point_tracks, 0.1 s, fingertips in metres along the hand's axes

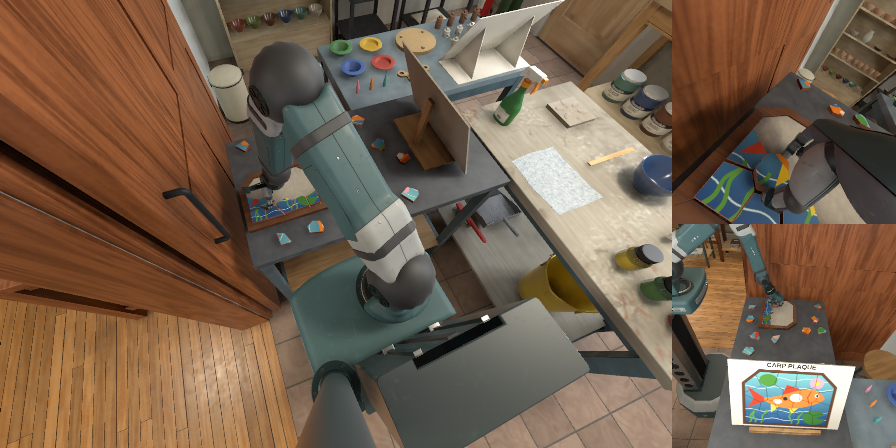R -235 -86 910, -14 66 74, -31 -74 60, 30, tips 15 16 124, 15 77 125, 6 45 65. Base. Camera 817, 0 -43 -90
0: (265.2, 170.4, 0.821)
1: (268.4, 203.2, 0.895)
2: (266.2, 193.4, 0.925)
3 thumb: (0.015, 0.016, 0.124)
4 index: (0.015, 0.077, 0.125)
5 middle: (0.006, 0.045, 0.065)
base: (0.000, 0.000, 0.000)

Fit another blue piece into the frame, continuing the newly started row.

0: (265.2, 170.3, 0.821)
1: (268.3, 203.0, 0.896)
2: (266.2, 193.6, 0.924)
3 thumb: (0.016, 0.016, 0.124)
4 index: (0.015, 0.077, 0.126)
